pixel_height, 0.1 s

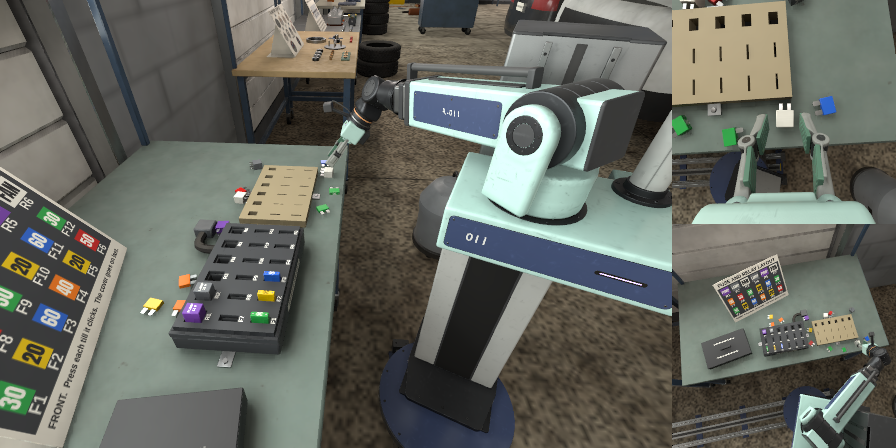R -10 474 924, -54 84 5, 10 0 99, 40. Base. Camera 537, 0 62 79, 100 0 0

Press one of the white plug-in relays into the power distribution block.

R332161047500506500500 B500500500
